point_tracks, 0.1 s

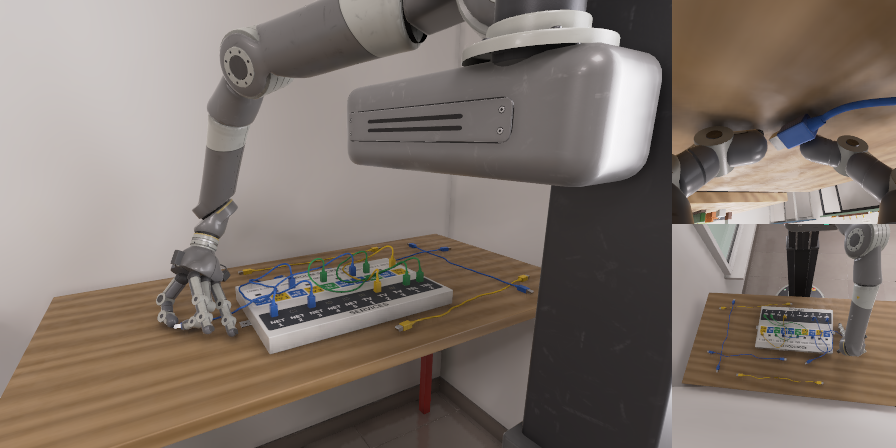R -335 219 798, -17 92 -34, 87 -2 -49, 24, tips 0 -25 158, 30 124 157, 0 22 160, -30 120 162. Base. Camera 404, -1 -97 -23
0: (194.5, 271.4, 0.838)
1: (170.8, 324.8, 0.808)
2: (184.4, 327.3, 0.787)
3: (0.000, -0.025, 0.158)
4: (0.030, 0.124, 0.157)
5: (0.000, 0.022, 0.160)
6: (-0.030, 0.120, 0.162)
base: (0.000, 0.000, 0.000)

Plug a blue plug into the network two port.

0: (194.5, 271.2, 0.838)
1: (170.9, 324.6, 0.808)
2: (184.1, 327.0, 0.787)
4: (0.030, 0.126, 0.157)
5: (0.000, 0.021, 0.160)
6: (-0.030, 0.125, 0.157)
